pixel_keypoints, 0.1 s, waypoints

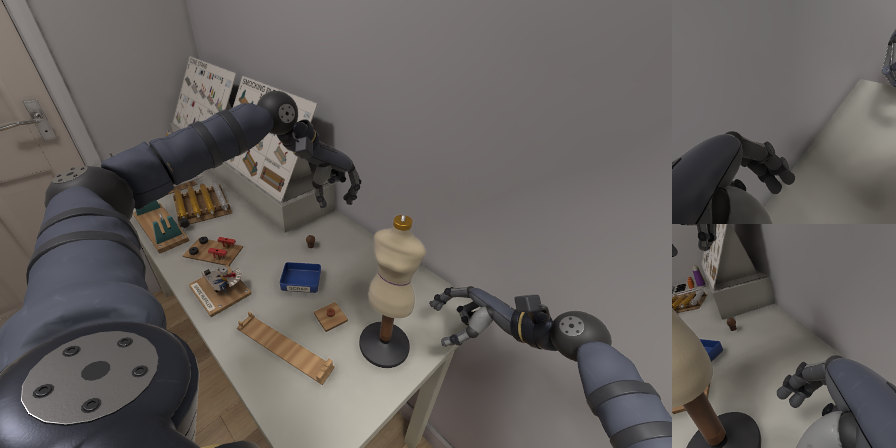R 210 192 650, -72 52 45, 1 -65 76, 66, tips 15 6 124, 24 87 125, 6 88 125, -10 40 66, -21 39 59. L 0 -53 716, 0 80 60, -94 21 -28, 42, tips 15 -19 125, 24 -75 125, 6 -75 125, -10 -41 66, -22 -39 60. Base. Head 45 37. Camera 1438, 0 -80 -60

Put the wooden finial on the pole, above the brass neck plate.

R637611537587678529578617531t500500500i500500500m500500500r500500500l500500500 L490403571478480559501467571t500500500i500500500m500500500r500500499l500500500 B500500500 E499500
